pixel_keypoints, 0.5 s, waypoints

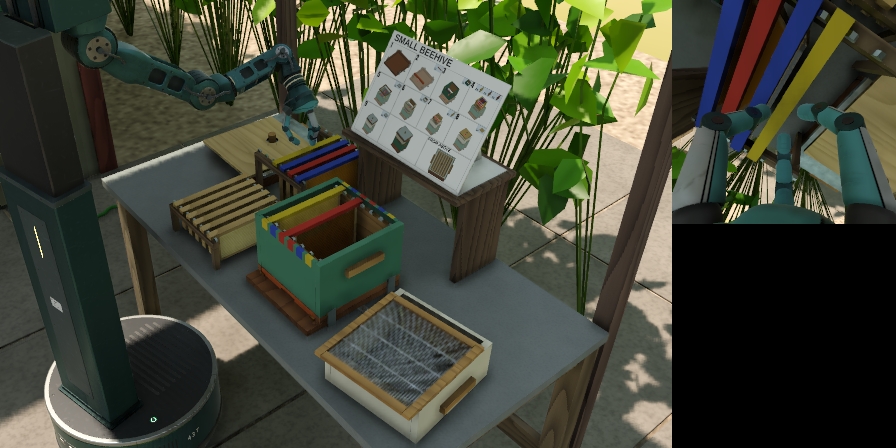R -86 -249 2255, 13 88 46, -62 -29 73, 38, tips 0 -27 153, 23 14 153, -23 14 153. Base. Camera 1360, 1 -80 -61

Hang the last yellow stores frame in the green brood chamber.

R464325507475386509465380506t500500500i499500500m501499500 B500500500
